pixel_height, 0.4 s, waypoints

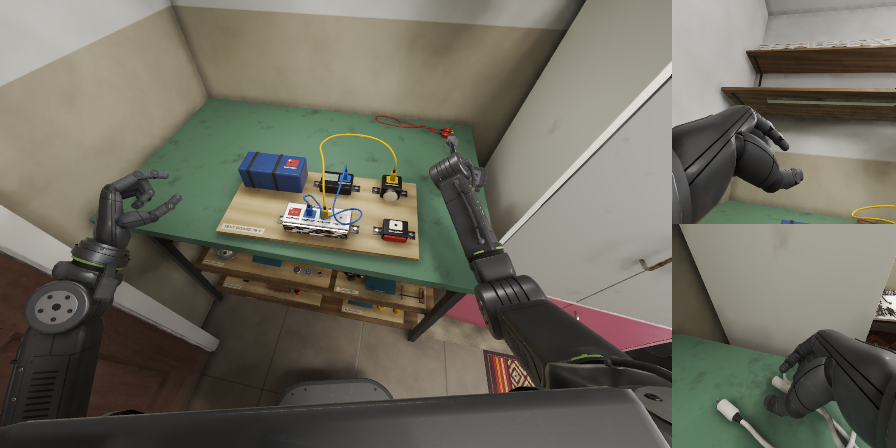R 370 498 547, 10 71 70, 99 0 -14, 19, tips 12 17 105, 13 61 105, 6 36 62, -8 34 55, -18 32 50. L -273 293 292, 68 16 72, 36 78 -52, 15, tips 13 -20 105, 13 -59 105, 6 -37 62, -8 -34 55, -18 -33 50. Base. Head -3 53. Camera 532, 0 80 60, 100 0 0

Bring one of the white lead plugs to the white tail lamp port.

R463175034500501499499t500499500i499500500m499500501r500500500l501500500 L167187239499500500499i500500500m500501500r500500500l500500500 B499499500 E501500
